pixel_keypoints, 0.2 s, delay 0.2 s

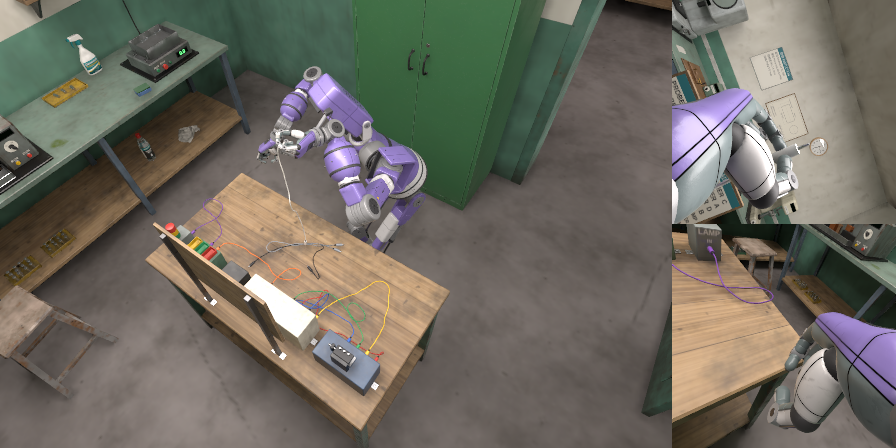R -335 -303 2080, 9 76 65, -100 8 5, 11, tips 17 28 106, 17 65 108, 7 44 74, -10 40 66. L -194 -268 1301, -96 -15 -23, -2 -81 59, 0, tips 19 -35 106, 19 -55 107, 6 -45 63, -10 -43 56. Base. Camera 2427, -8 -58 -81

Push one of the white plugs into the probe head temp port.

R428377500435408500431409500t500500500i500500500m500500500r500500500 L490405480452401467453408467t502483491i504518486r500500500 B500500500
